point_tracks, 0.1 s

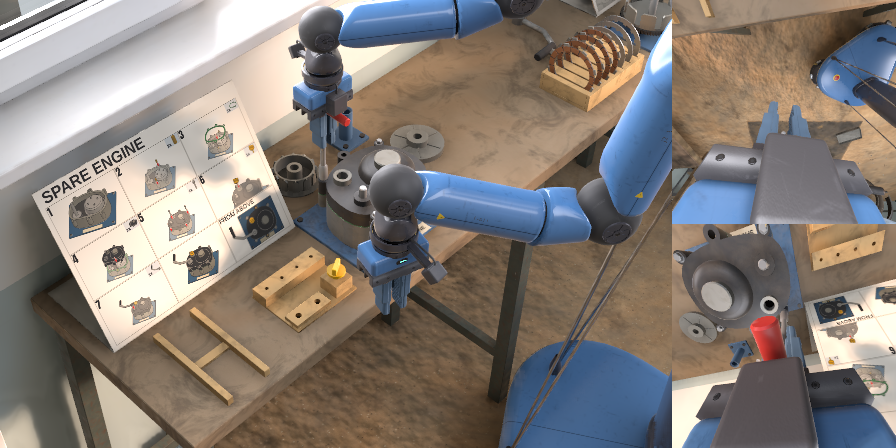R -22 -153 1883, 1 72 70, -75 46 -47, 10. L 83 115 1628, 0 72 69, 88 -33 33, 19. Base. Camera 1402, 0 -72 -70
0: (321.6, 80.5, 1.799)
1: (328.9, 132.4, 1.890)
2: (316.2, 139.6, 1.876)
10: (392.6, 243.1, 1.544)
11: (400.9, 294.6, 1.634)
12: (378.9, 303.5, 1.621)
base: (0.000, 0.000, 0.000)

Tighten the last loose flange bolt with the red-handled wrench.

0: (320.9, 80.7, 1.800)
1: (327.4, 135.3, 1.885)
2: (316.3, 137.0, 1.882)
10: (392.5, 243.1, 1.545)
11: (400.8, 294.6, 1.634)
12: (378.8, 303.5, 1.621)
